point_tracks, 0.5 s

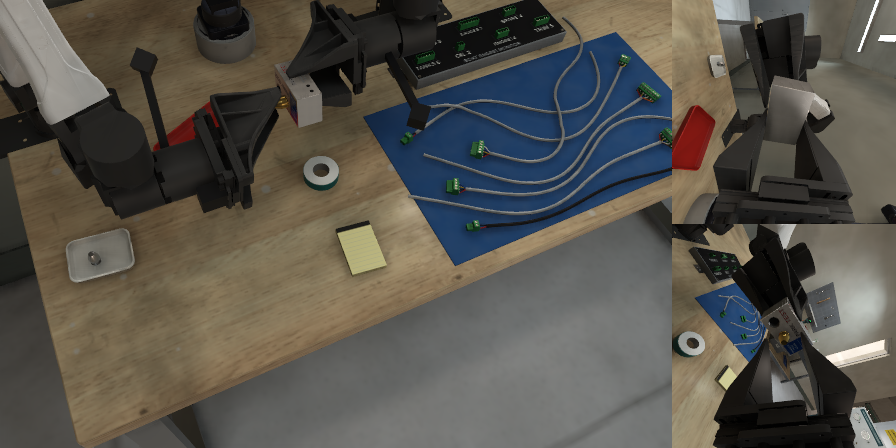R -76 -135 680, 90 -34 27, 15 -33 -93, 42. L -44 -158 690, -91 32 -25, -1 -63 -78, 40. Camera 1540, 4 -50 -86
0: (165.2, 135.9, 0.648)
1: (267.0, 117.9, 0.709)
2: (269.6, 89.6, 0.651)
10: (389.2, 60.0, 0.720)
11: (295.3, 65.0, 0.667)
12: (298.3, 106.7, 0.713)

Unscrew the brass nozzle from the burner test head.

0: (170.6, 135.7, 0.650)
1: (268.0, 109.5, 0.713)
2: (278.3, 99.1, 0.654)
10: (387.1, 61.0, 0.725)
11: (291.2, 66.7, 0.681)
12: (299.1, 107.5, 0.708)
